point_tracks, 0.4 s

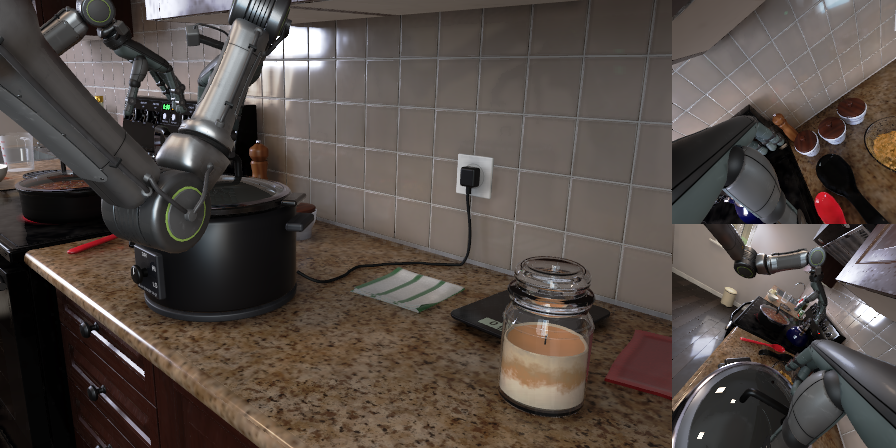R -208 -147 1011, -12 93 35, -50 -36 79, 92, tips 18 -13 147, 21 122 149, 5 71 129, -14 78 137, -30 92 130. L -431 -277 1404, 0 97 26, -74 17 -66, 114, tips 18 13 147, 25 -124 148, 5 -124 149, -15 -125 145, -33 -123 122. Camera 403, 0 -97 -26
0: (217.4, 66.2, 0.969)
1: (225.7, 145.8, 0.967)
2: (203.6, 129.9, 1.055)
3: (0.018, -0.013, 0.147)
4: (0.021, 0.122, 0.149)
5: (0.005, 0.071, 0.129)
6: (-0.014, 0.078, 0.137)
7: (-0.030, 0.092, 0.130)
10: (150.7, 54.8, 1.374)
11: (127.5, 108.3, 1.360)
12: (180.1, 105.8, 1.448)
13: (0.018, 0.013, 0.147)
14: (0.025, -0.124, 0.148)
15: (0.005, -0.124, 0.149)
16: (-0.015, -0.125, 0.145)
17: (-0.033, -0.123, 0.122)

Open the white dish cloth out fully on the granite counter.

0: (217.4, 66.2, 0.969)
1: (224.9, 145.2, 0.970)
2: (204.4, 130.4, 1.051)
3: (0.018, -0.014, 0.147)
4: (0.018, 0.124, 0.148)
5: (0.007, 0.051, 0.090)
6: (-0.012, 0.047, 0.079)
7: (-0.025, 0.046, 0.072)
10: (150.6, 54.8, 1.373)
11: (127.5, 108.3, 1.360)
12: (180.1, 105.8, 1.448)
